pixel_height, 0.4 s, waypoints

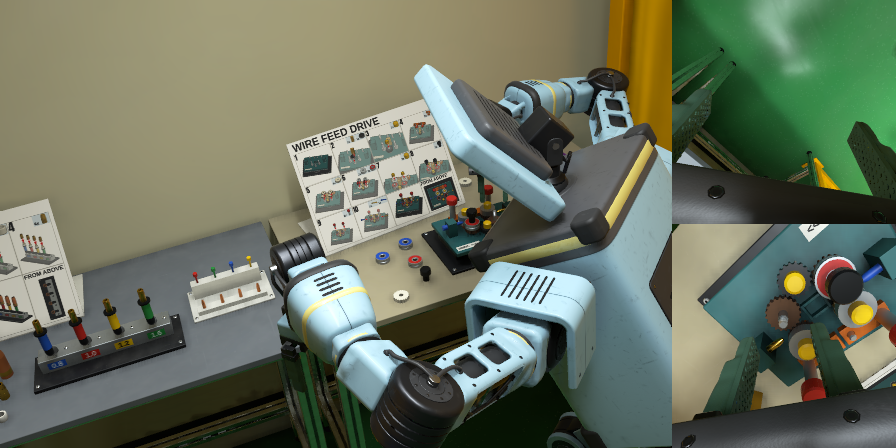R 241 980 1542, 0 100 0, -99 0 16, 42. L -152 869 925, 0 100 0, -53 0 -85, 110. Base. Camera 1118, -8 54 83, 99 14 0

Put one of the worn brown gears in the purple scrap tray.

R494217075501500499500 L318359248 B500500500
